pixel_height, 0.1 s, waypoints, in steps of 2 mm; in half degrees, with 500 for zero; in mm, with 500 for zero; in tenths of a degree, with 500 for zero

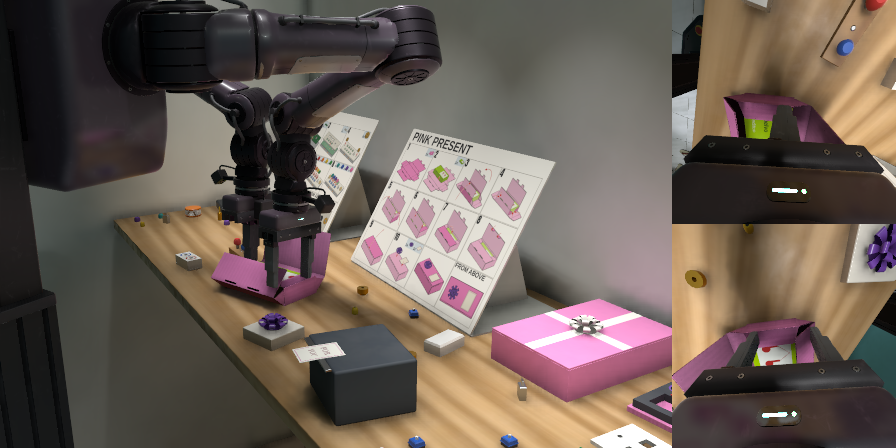R -90 437 1214, -5 100 -5, -66 -8 -75, 74. L -174 440 1345, -5 100 -7, 66 8 75, 0. Base. Camera 1265, 0 27 96, 100 2 0

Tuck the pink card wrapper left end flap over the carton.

R287279411499501500506 L250256410500500500500 B500500500
